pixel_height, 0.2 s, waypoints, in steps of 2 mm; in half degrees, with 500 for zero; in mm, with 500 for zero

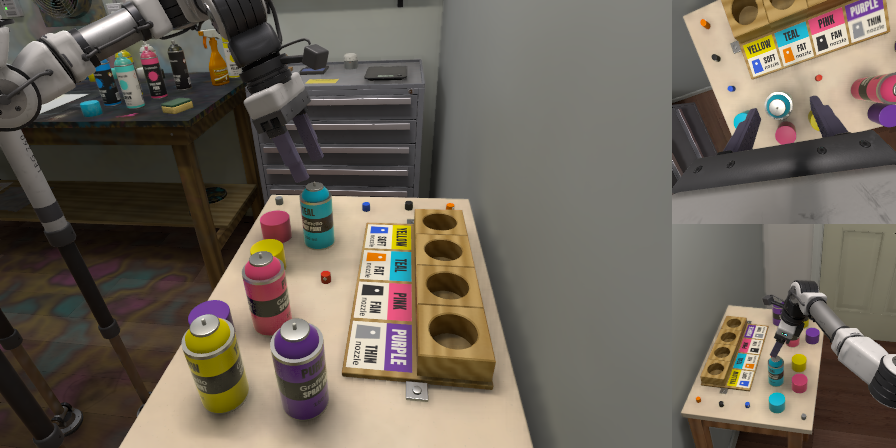R -56 242 575, 33 94 -9, -23 -1 -97, 70. Camera 1248, -3 52 85, 100 6 0

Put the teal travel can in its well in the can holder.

R307160503500500500500
